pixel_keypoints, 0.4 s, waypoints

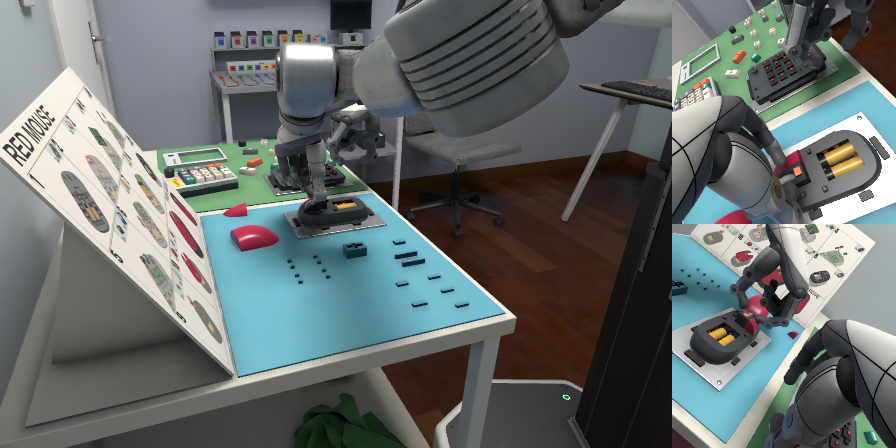R 31 -116 936, -11 94 32, -86 7 -51, 20, tips 16 26 122, 17 76 123, 7 47 80, -11 43 71. L -37 -43 815, 16 93 33, 40 25 -88, 9, tips 17 -31 122, 18 -68 122, 7 -47 80, -11 -44 71. Base. Camera 363, 0 -90 -44

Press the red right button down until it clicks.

R523315500524409501505409498t500500500i500500500m499500500r500500499 L466374509482481506475474511t500500500i499495502m500500500r500500499 B500500500
